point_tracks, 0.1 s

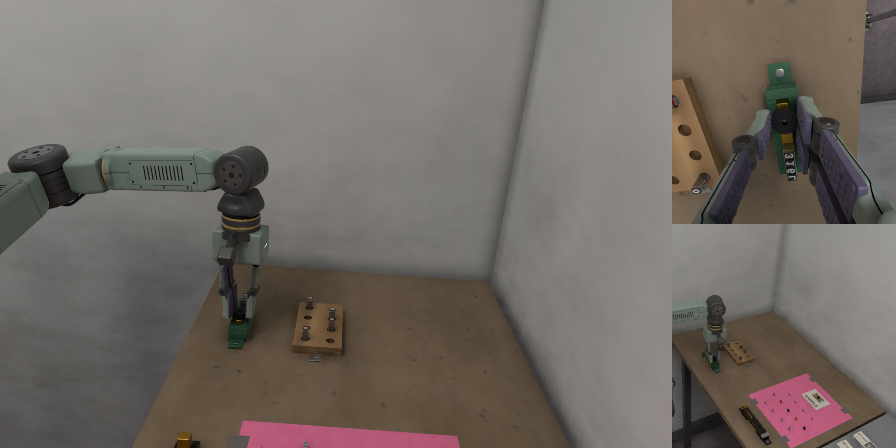R -167 143 977, -7 93 36, -99 -12 12, 23. Base. Camera 1355, 7 -93 -36
0: (240.0, 241.4, 0.934)
1: (251.3, 306.2, 0.974)
2: (227.5, 302.8, 0.979)
base: (0.000, 0.000, 0.000)

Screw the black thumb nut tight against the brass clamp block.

0: (240.0, 241.4, 0.934)
1: (254.1, 308.3, 0.968)
2: (225.3, 300.2, 0.987)
